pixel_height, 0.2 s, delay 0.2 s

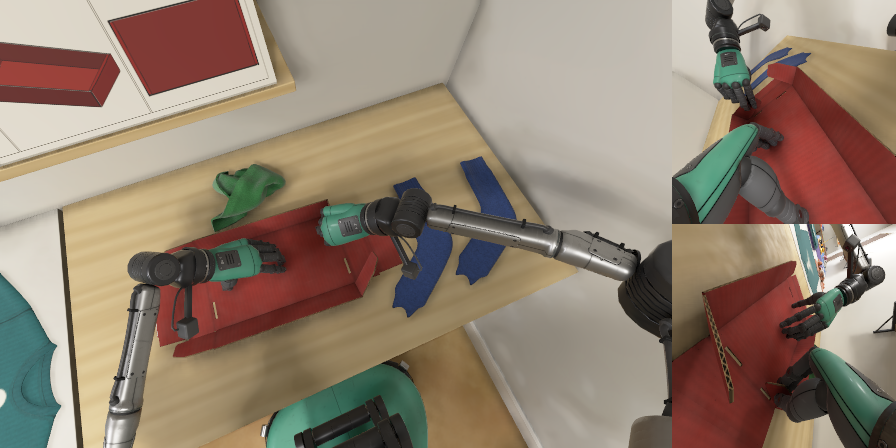R -2 635 253, -16 87 48, -94 1 -33, 0, tips 14 38 124, 23 50 126, 5 50 124, -10 43 56, -22 42 51. L -172 661 149, 2 100 3, -93 3 -37, 96, tips 15 11 122, 21 -106 124, 4 -106 126, -13 -107 122, -28 -104 102. Base. Camera 676, 0 93 38, 100 0 0

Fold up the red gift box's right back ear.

R334228030500500499501t508530485i496481491m500492496r500499500l501499501 L255278000497500503491t500497501m500505502 B500500500
